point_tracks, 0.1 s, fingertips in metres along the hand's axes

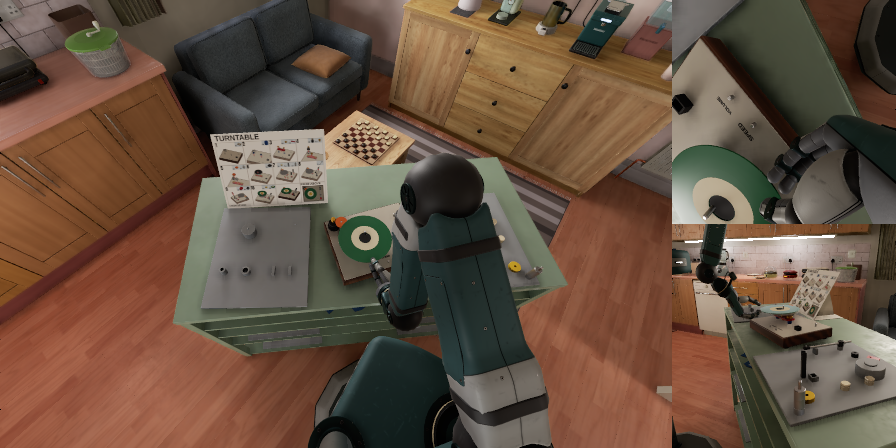R 117 122 847, -35 -69 64, 18 62 77, 14, tips 15 32 124, 24 61 125, 7 61 126. Base. Head 32 58. Camera 903, 0 -53 -85
0: (392.5, 297.2, 0.770)
1: (373.0, 260.4, 0.834)
2: (373.9, 266.1, 0.860)
3 thumb: (0.015, 0.032, 0.124)
4 index: (0.024, 0.061, 0.125)
5 middle: (0.007, 0.061, 0.126)
base: (0.000, 0.000, 0.000)
head: (0.558, 1.012)

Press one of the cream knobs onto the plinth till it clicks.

0: (394.2, 296.1, 0.751)
1: (374.1, 258.4, 0.814)
2: (375.0, 264.3, 0.840)
3 thumb: (0.015, 0.033, 0.124)
4 index: (0.024, 0.061, 0.126)
head: (0.561, 1.012)
